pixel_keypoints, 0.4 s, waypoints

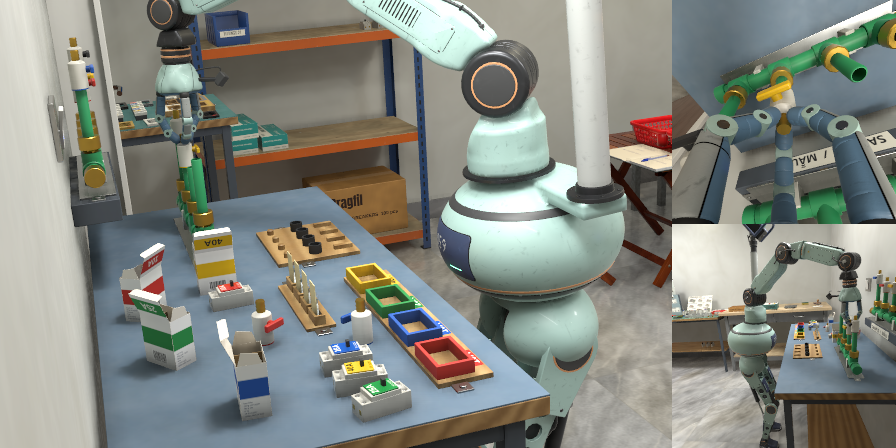R -311 -178 1823, 4 96 28, -58 25 -77, 8, tips 0 -12 146, 10 6 146, -11 6 146. Base. Camera 574, -8 -95 -30

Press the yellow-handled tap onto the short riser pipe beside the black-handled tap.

R342280499354366502342370497t500494500i505503500m495503500 B500500500
